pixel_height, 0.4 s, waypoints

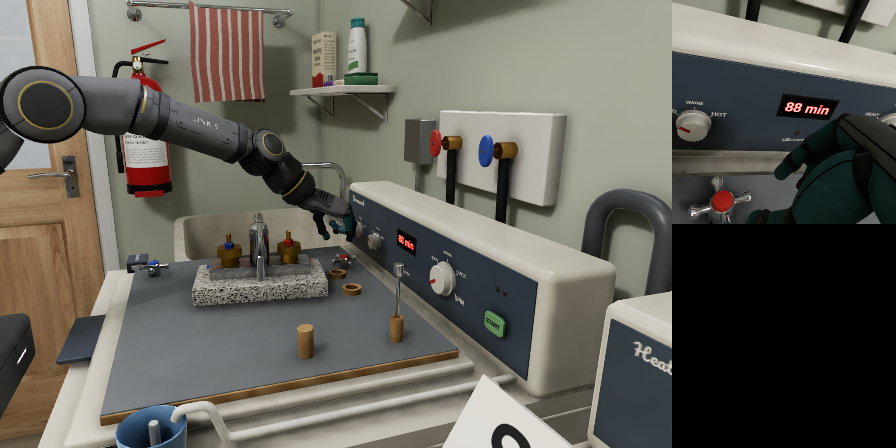R 3 242 850, 11 89 44, 96 1 -27, 18, tips 13 18 104, 13 61 105, 5 37 62. Base. Camera 335, 0 25 97, 100 0 0

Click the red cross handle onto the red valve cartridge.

R341241076505494498502t500498500i500501500m500500500
